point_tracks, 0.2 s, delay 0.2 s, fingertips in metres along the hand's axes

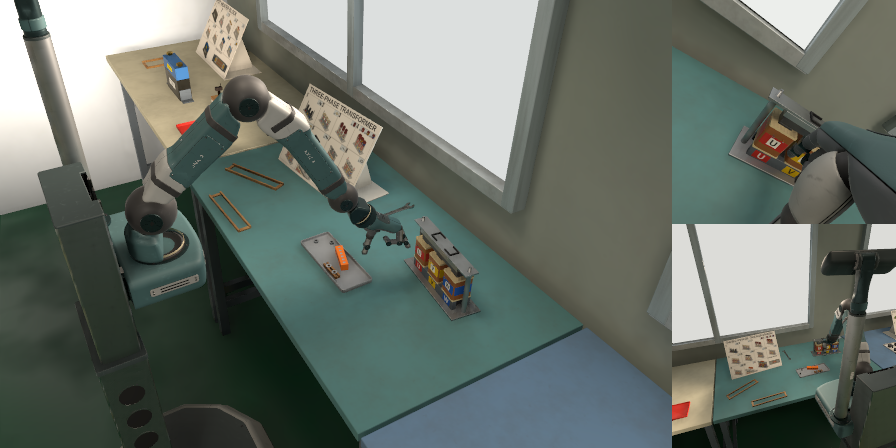R 137 65 1656, 5 75 66, 99 -13 8, 72, tips 15 -12 123, 15 107 123, 6 44 74. Base. Camera 1994, -1 -81 -59
0: (385.7, 213.3, 1.577)
1: (368.7, 249.1, 1.652)
2: (402.1, 244.5, 1.660)
3 thumb: (0.015, -0.012, 0.123)
4 index: (0.015, 0.107, 0.123)
5 middle: (0.006, 0.044, 0.074)
base: (0.000, 0.000, 0.000)

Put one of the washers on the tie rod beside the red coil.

0: (348.8, 233.3, 1.603)
1: (332.8, 261.4, 1.695)
2: (365.7, 260.4, 1.694)
4 index: (0.015, 0.106, 0.123)
5 middle: (0.006, 0.043, 0.074)
